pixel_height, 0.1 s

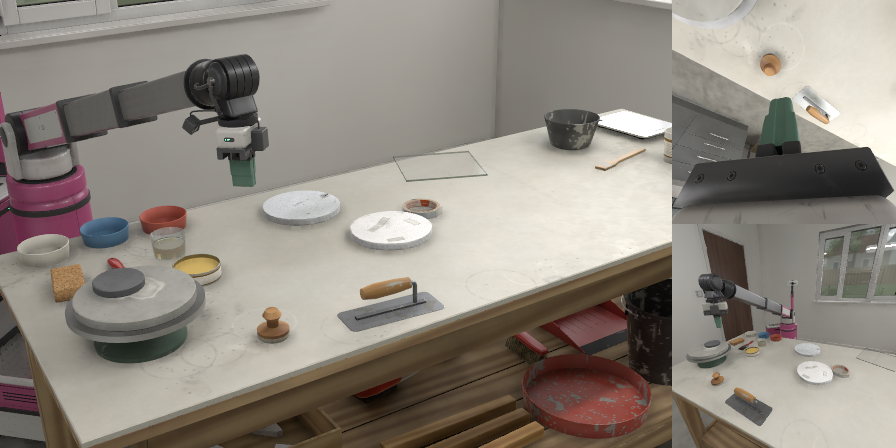R -185 537 1474, 2 100 -3, 26 2 97, 0. Camera 822, -2 39 92, 100 4 0

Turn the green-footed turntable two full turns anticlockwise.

R220198261496501498501
